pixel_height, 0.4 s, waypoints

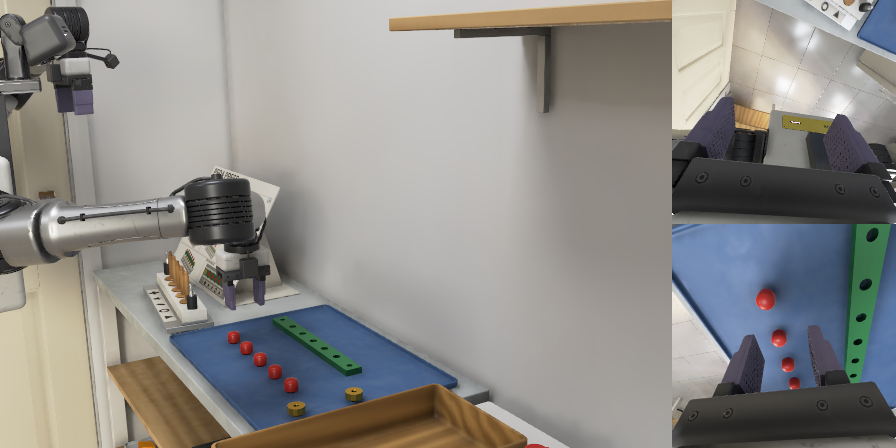R -196 499 1531, 0 100 0, 90 0 43, 48. L -562 128 1746, 0 100 0, 60 0 -80, 94. Base. Camera 596, -1 22 97, 100 3 0

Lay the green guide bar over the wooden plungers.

R305322054500494500500 L074107468 B500500500
